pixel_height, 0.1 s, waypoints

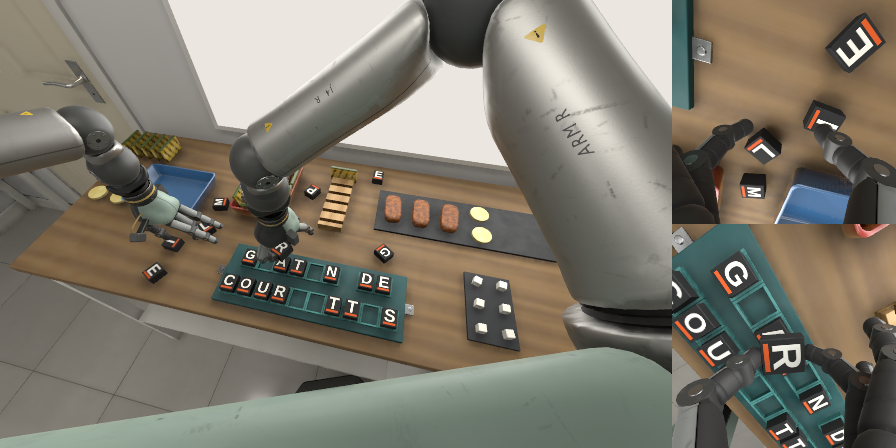R -127 546 326, -6 99 11, 62 -5 78, 35, tips 0 -28 145, 23 78 145, 0 25 146, -23 79 145. L -396 571 377, 5 100 -1, -100 5 2, 57, tips 0 38 145, 23 -102 129, 0 -37 147, -23 -100 131. Base. Camera 640, 0 81 59, 100 0 0

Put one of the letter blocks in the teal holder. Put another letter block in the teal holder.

R261253066509447495484t500510497i500500500m500486496r500499500 L165234053500531500501t500500500i500500500m500499500r500497497 B500500500
